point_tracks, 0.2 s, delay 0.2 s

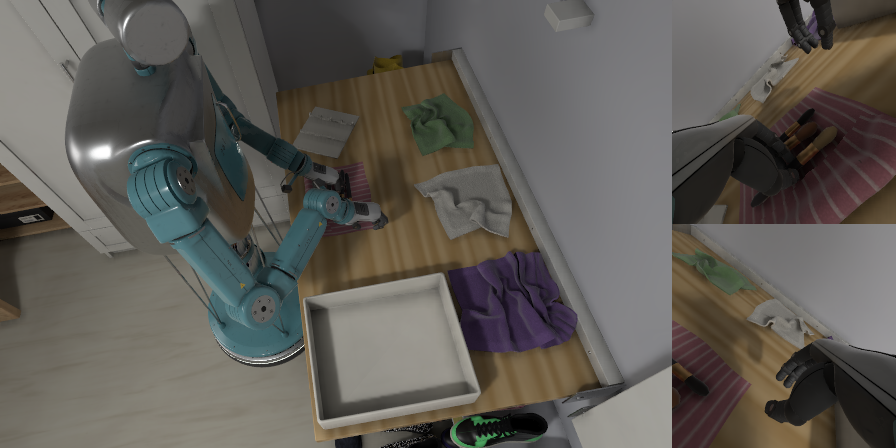R 84 2 1246, 8 42 90, 99 -17 -1, 31, tips 15 24 124, 22 70 125, 4 70 125. L -18 -90 1394, 12 53 84, -99 14 6, 9, tips 15 -34 124, 21 -58 125, 4 -58 124. Base. Camera 1915, -11 -54 -84
0: (364.8, 203.6, 1.138)
1: (356.5, 225.3, 1.246)
2: (374.8, 222.2, 1.246)
3: (0.015, 0.024, 0.124)
4: (0.022, 0.070, 0.125)
5: (0.004, 0.070, 0.125)
10: (323.3, 168.8, 1.294)
11: (324.3, 194.3, 1.395)
12: (333.6, 193.0, 1.393)
13: (0.015, -0.034, 0.124)
14: (0.021, -0.058, 0.125)
15: (0.004, -0.058, 0.124)
base: (0.000, 0.000, 0.000)

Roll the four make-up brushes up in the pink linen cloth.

0: (364.9, 203.6, 1.137)
1: (356.6, 225.3, 1.246)
2: (374.8, 222.2, 1.246)
3: (0.015, 0.023, 0.124)
4: (0.022, 0.069, 0.125)
10: (323.3, 169.1, 1.295)
11: (325.6, 194.3, 1.396)
12: (332.1, 193.4, 1.395)
13: (0.015, -0.040, 0.122)
14: (0.021, -0.053, 0.123)
15: (0.004, -0.057, 0.123)
